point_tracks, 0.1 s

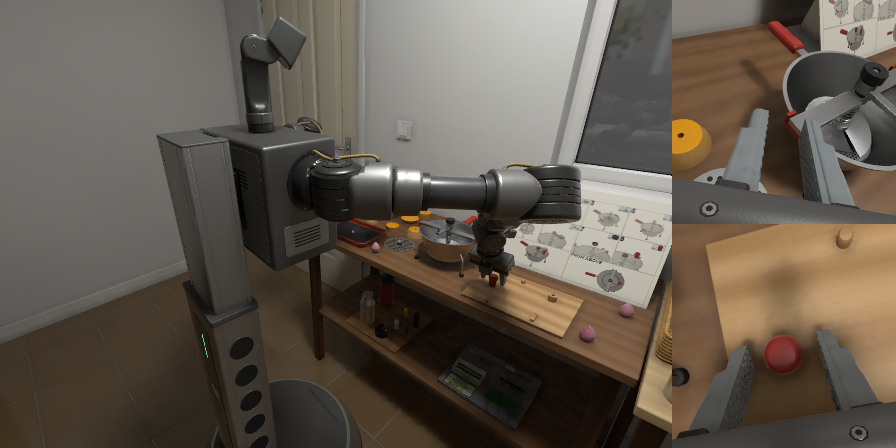R 481 163 1038, 37 65 66, 69 28 -67, 48. L 257 -68 1227, 92 35 19, 4 40 -91, 24. Base. Camera 623, -2 -91 -41
0: (489.6, 253.0, 0.959)
1: (481.5, 272.1, 1.061)
2: (503.6, 280.7, 1.016)
10: (376.3, 192.1, 1.204)
11: (407.4, 206.4, 1.207)
12: (404.6, 202.0, 1.248)
base: (0.000, 0.000, 0.000)

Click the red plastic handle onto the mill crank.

0: (489.6, 253.9, 0.962)
1: (481.6, 272.8, 1.064)
2: (503.6, 281.4, 1.019)
10: (376.2, 192.1, 1.204)
11: (407.3, 206.4, 1.207)
12: (404.5, 202.0, 1.247)
